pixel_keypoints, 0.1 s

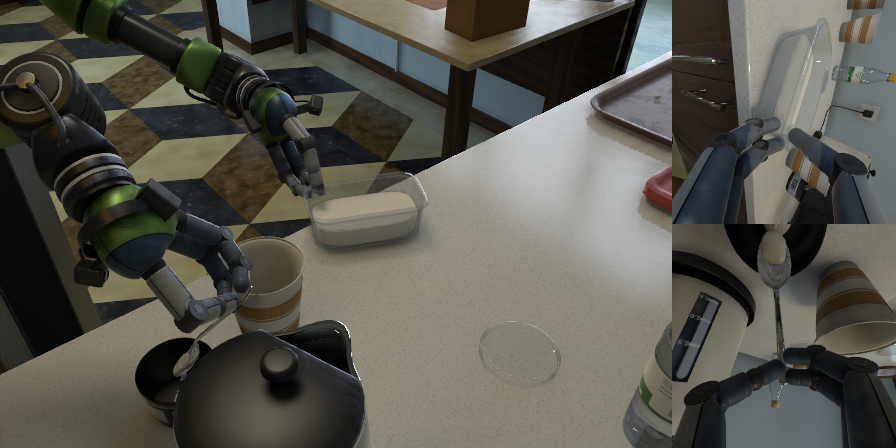R -87 71 546, 71 59 39, -1 -54 84, 0, tips 0 -8 129, 12 8 131, -12 8 130. L -33 -55 828, 48 85 -21, 29 -38 -88, 5, tips 0 13 145, 12 -12 147, -12 -5 146. Camera 534, -2 -78 -63

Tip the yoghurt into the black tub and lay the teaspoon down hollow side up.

R291502503400627499403606499t500504497i500497498m500497499 L436334500477435503473445498t500494498i500502499m500501499
